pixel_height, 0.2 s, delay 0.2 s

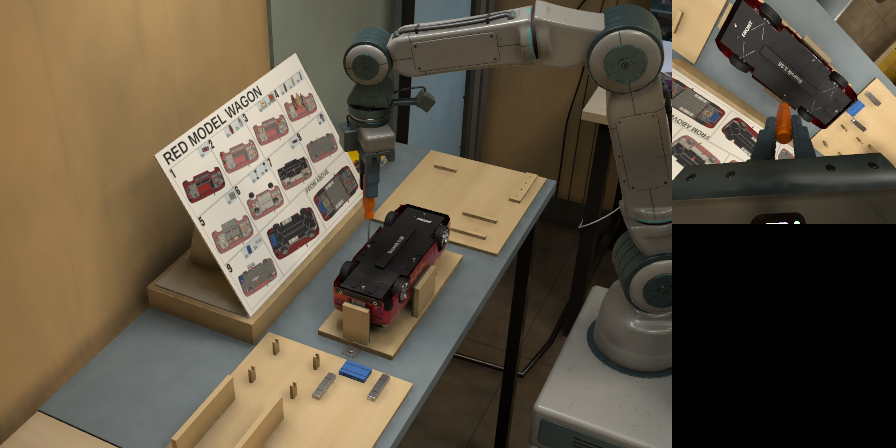R 40 761 1211, -1 100 0, 27 0 -96, 17. Camera 983, -1 57 82, 100 2 0

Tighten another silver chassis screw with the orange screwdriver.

R368184226501413500483
